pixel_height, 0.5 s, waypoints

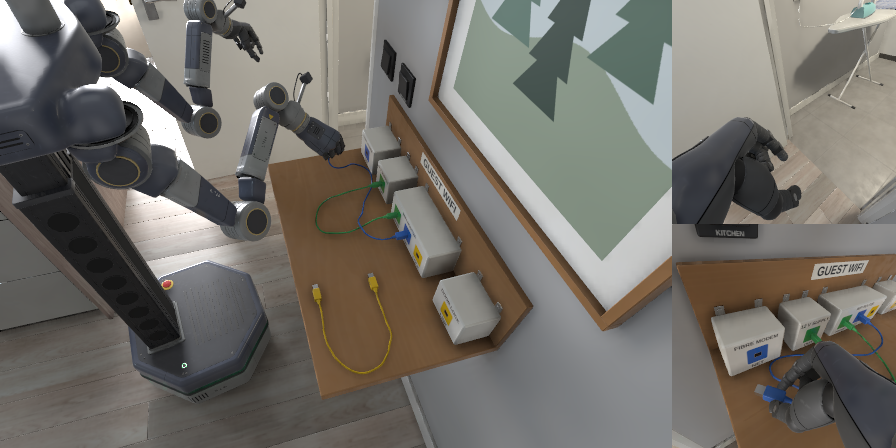R -2 698 856, 26 88 39, 83 0 -56, 4, tips 16 33 125, 16 60 126, 7 45 63, -10 42 56, -22 41 51. L -254 614 1239, 47 88 -4, -9 0 -100, 20, tips 14 -22 124, 15 -71 125, 7 -43 74, -10 -40 66, -22 -39 59. Base. Camera 766, 0 77 64, 100 0 0

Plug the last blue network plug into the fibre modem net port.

R341150060500543500496t501511497i501491497m500500500r500500500l500500500 L258053152500500500501t500500500i500500500m500500500r500500500l500500500 B500500500
